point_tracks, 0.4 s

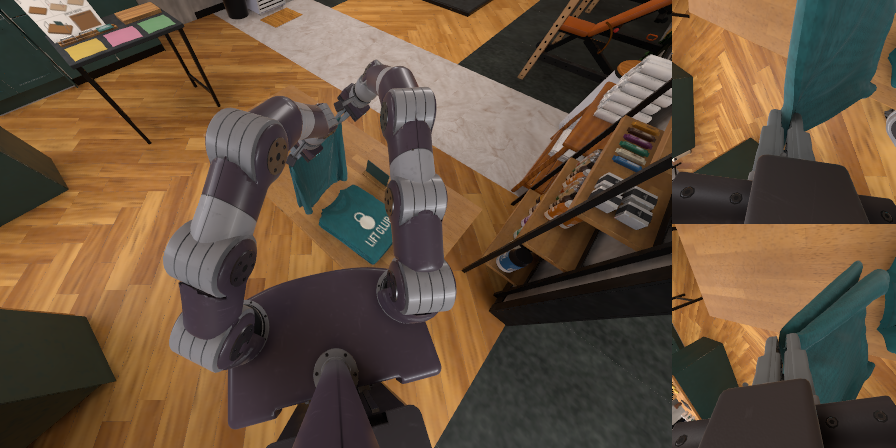R 17 -388 817, -43 6 90, 65 72 25, 7. L -133 -229 736, -44 7 89, 65 72 26, 7. Base. Camera 981, 0 -45 -89
0: (356.5, 97.9, 0.709)
1: (337.2, 113.3, 0.814)
2: (342.0, 119.7, 0.821)
10: (306.5, 138.4, 0.629)
11: (297.5, 156.7, 0.740)
12: (291.7, 150.1, 0.733)
base: (0.000, 0.000, 0.000)

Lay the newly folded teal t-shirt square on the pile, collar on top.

0: (356.3, 97.8, 0.710)
1: (337.3, 113.6, 0.815)
2: (341.6, 119.2, 0.822)
10: (306.3, 138.2, 0.630)
11: (297.1, 156.3, 0.741)
12: (291.7, 150.1, 0.734)
base: (-0.016, -0.006, 0.000)
